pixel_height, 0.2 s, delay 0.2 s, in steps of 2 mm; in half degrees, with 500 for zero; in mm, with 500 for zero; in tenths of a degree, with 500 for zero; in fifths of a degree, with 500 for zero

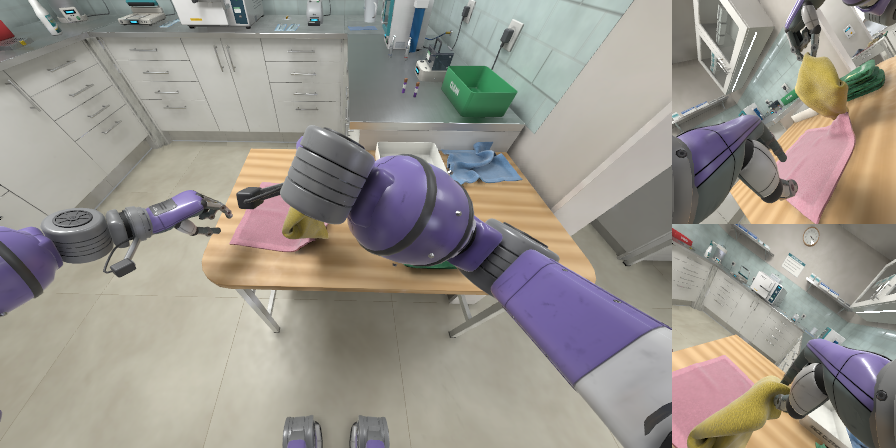R -42 282 323, -4 94 33, -10 -34 94, 0, tips 15 37 123, 16 60 125, 7 45 62, -10 43 56. L -271 415 333, 35 87 35, -61 49 -62, 17, tips 15 -24 124, 15 -69 125, 6 -43 75, -10 -40 67. Base. Head 0 52. Camera 1309, 0 78 62, 100 0 0

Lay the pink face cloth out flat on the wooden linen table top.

R313181513500500500499t501511496i502488496m500499501r500500500 L223219447492491505508t500506500i500494500m500500500r500500500 B500500500
